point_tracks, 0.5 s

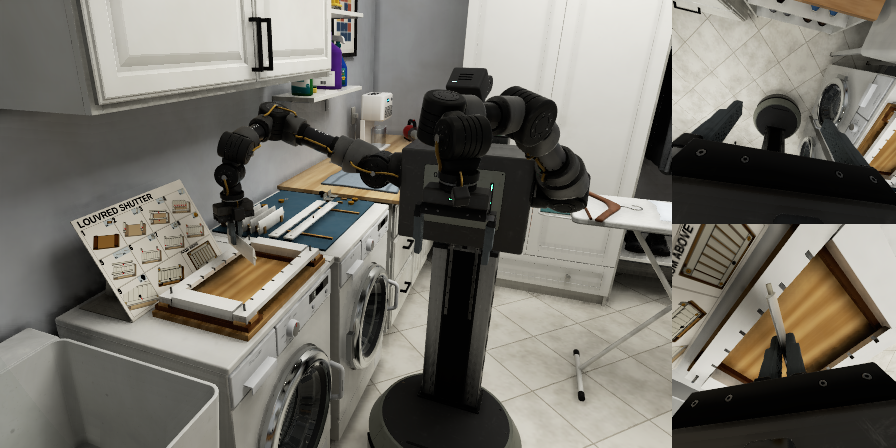R -302 48 1415, 1 93 37, 83 -21 52, 8. L 209 50 849, 0 93 36, -91 -15 38, 110. Base. Camera 692, 0 -93 -37
0: (231.9, 201.4, 1.371)
1: (231.1, 239.9, 1.408)
2: (239.6, 237.8, 1.422)
10: (456.2, 187.1, 0.805)
11: (415.0, 244.5, 0.873)
12: (487.0, 256.6, 0.824)
base: (0.000, 0.000, 0.000)

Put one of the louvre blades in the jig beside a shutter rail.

0: (210.7, 217.1, 1.255)
1: (212.0, 258.7, 1.291)
2: (217.4, 256.1, 1.307)
10: (456.7, 187.0, 0.805)
11: (415.4, 244.3, 0.873)
12: (487.5, 256.5, 0.824)
base: (0.000, 0.000, -0.001)
